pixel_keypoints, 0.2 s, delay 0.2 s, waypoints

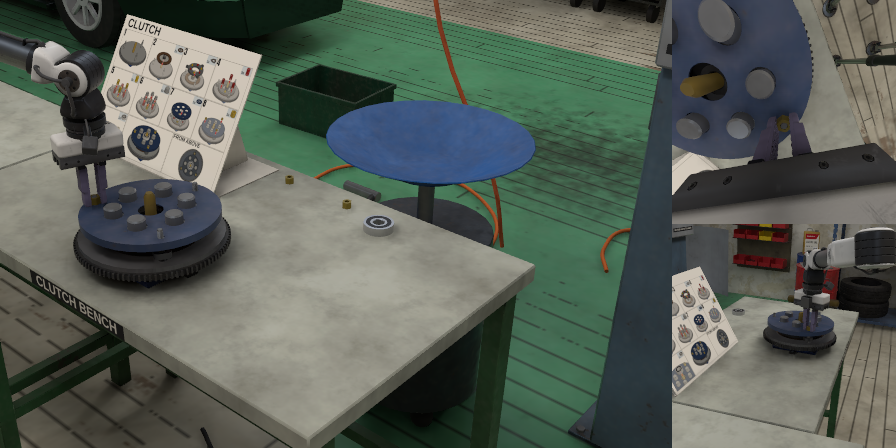R -421 -47 1567, -2 88 48, -85 24 -47, 16. Base. Camera 820, 1 -88 -48

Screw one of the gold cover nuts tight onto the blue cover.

R252364500267461492253457509 B500500500
